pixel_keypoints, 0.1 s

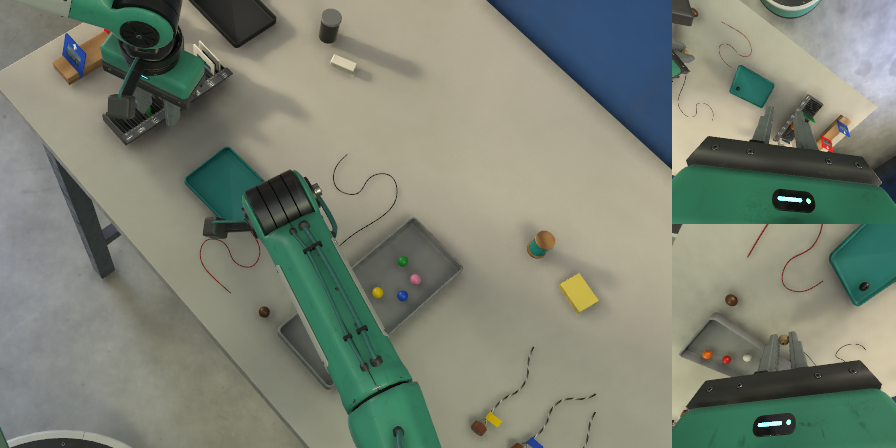R -52 47 1129, 6 31 95, -20 -93 32, 15. L -225 -146 1022, -14 39 91, -90 -44 5, 30. Camera 1099, 13 -40 -91

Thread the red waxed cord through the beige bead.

R470509484467563487464531484 L318249502311322501336341502
